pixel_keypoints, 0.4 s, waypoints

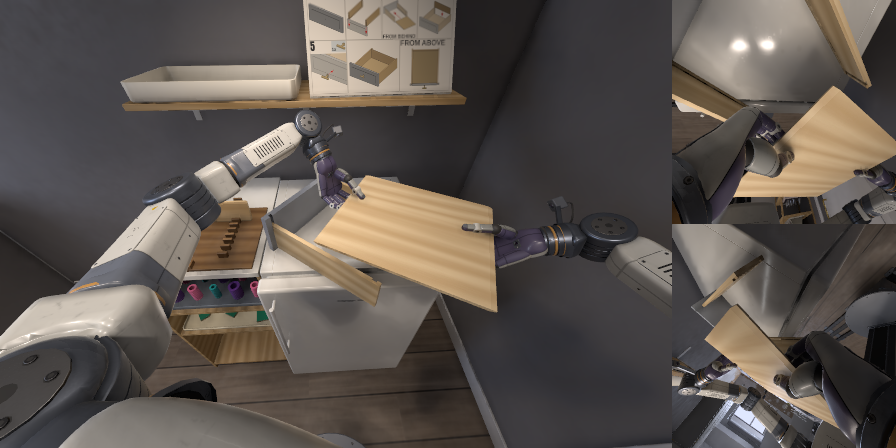R 286 16 509, -95 -32 -2, -22 61 76, 0, tips 15 38 124, 21 54 125, 3 52 125, -12 50 121, -27 51 109. L 60 -64 588, 74 56 -36, 16 -67 -72, 0, tips 15 -36 123, 21 -51 124, 4 -52 124, -12 -53 121, -27 -57 108. Base. Head 22 43. Camera 574, 0 -73 -68

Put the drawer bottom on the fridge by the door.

R676535498629504497623512497t501535482i498480490m502489494r500499500l500500500 L488428499521459504520464495t502470486i498517491m501508496r500504498l500500500 B503493492
